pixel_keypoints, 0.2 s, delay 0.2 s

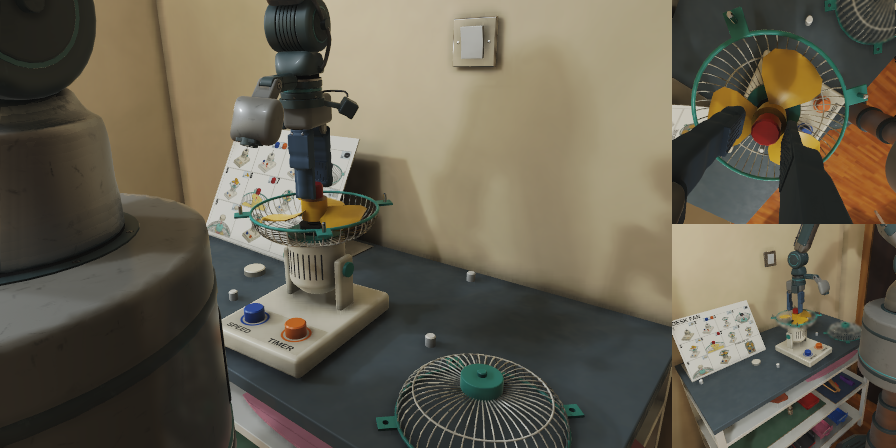R -46 -54 837, 4 94 34, -41 32 -85, 46. Base. Camera 464, -4 -94 -33

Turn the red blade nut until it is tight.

R477336502473442501489456500
